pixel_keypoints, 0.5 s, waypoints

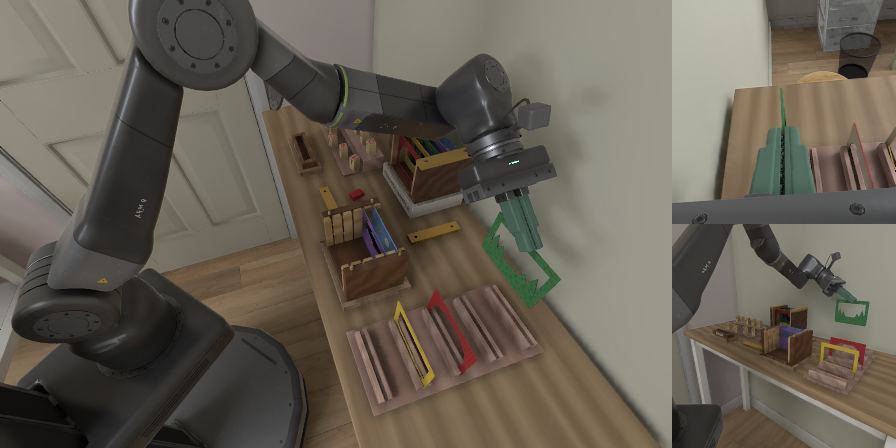R 261 24 418, 29 95 -9, -95 27 -14, 1. Camera 576, -6 -63 -78

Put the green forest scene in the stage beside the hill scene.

R532354626561459628550463630
